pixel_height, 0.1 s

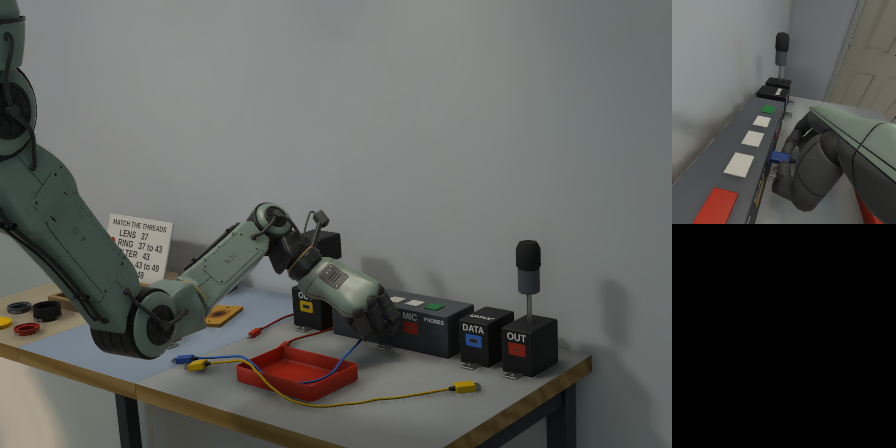R 38 617 1797, 37 88 30, 67 -3 -74, 3, tips 22 40 128, 25 69 131, 8 54 76, -13 52 67. Base. Camera 649, -1 23 97, 100 6 0

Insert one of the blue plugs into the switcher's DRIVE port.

R380332032500500500502t500499500i500502500m500501499r500500499 B500500500
